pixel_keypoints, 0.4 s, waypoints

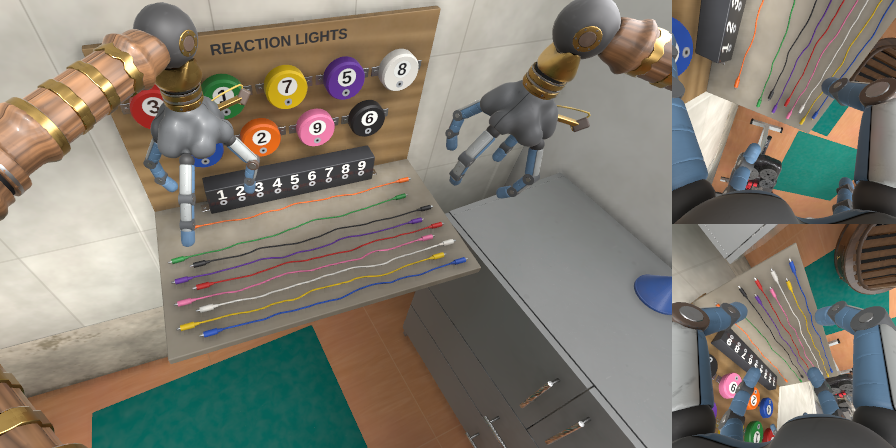R 276 -113 792, -26 58 77, -75 38 -54, 123, tips 0 -76 179, 67 0 179, 0 67 179, -67 0 179. L -244 -75 774, -4 64 76, 100 2 4, 124, tips 0 78 179, 146 0 157, 0 -67 179, -146 0 157. Base. Camera 821, 4 -64 -77

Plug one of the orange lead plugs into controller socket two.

R663353496634405489608436501t500518500i480500500m500480500r520500500 L352371519396450510339440525t500484500i500500500m500520500r500500500 B500500500
